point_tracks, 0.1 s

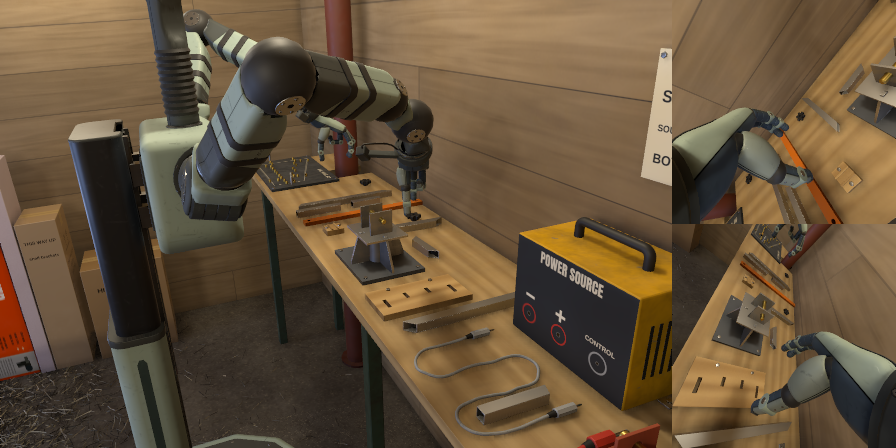R 139 -41 1026, 6 93 37, 18 -37 91, 77, tips 12 -5 104, 20 84 105, 5 84 105, -8 34 55. L -1 -180 1397, 7 93 36, -96 16 -23, 60, tips 12 -3 105, 20 -76 105, 5 -76 105, -8 -34 56. Base. Camera 572, -6 -93 -37
0: (406.8, 140.0, 0.982)
1: (406.2, 210.6, 0.982)
2: (409.0, 193.6, 1.070)
3: (0.012, -0.005, 0.104)
4: (0.020, 0.084, 0.105)
5: (0.005, 0.084, 0.105)
6: (-0.008, 0.034, 0.055)
10: (331.3, 107.9, 1.354)
11: (319.8, 156.3, 1.388)
12: (349.4, 152.1, 1.406)
13: (0.012, -0.003, 0.105)
14: (0.020, -0.076, 0.105)
15: (0.005, -0.076, 0.105)
16: (-0.008, -0.034, 0.056)
base: (0.000, 0.000, 0.000)

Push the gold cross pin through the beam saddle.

done
